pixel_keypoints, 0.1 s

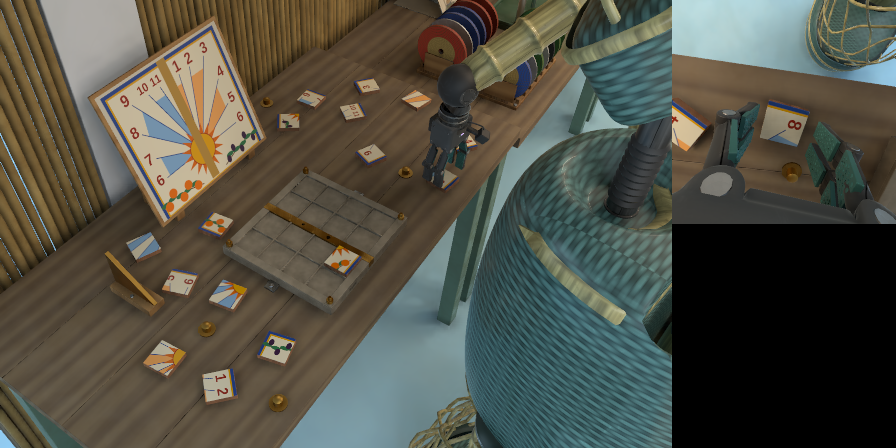R 249 -128 1538, -1 67 74, -69 54 -49, 71. Base. Camera 1095, 0 -67 -74

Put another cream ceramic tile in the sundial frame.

R613357502618402502594432502 B500500500
